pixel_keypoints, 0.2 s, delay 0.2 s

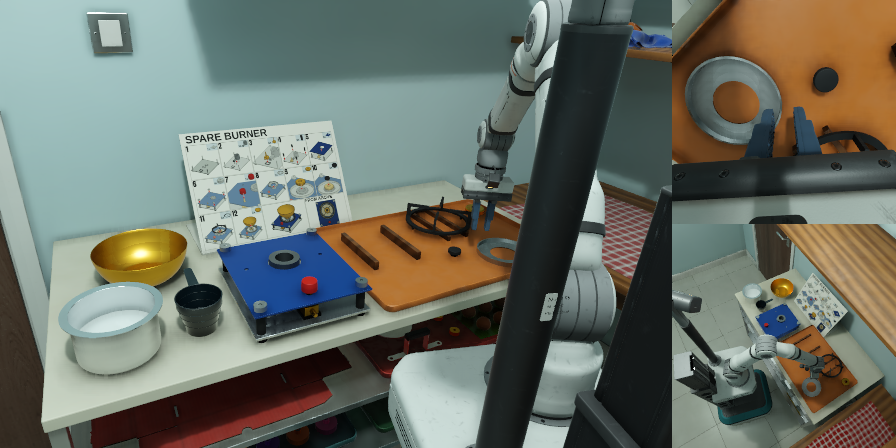R 356 2 1204, -3 91 41, -99 -7 8, 20. Base. Camera 585, 3 -91 -42

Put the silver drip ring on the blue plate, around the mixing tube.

R653431505654499505637498506 B500500500
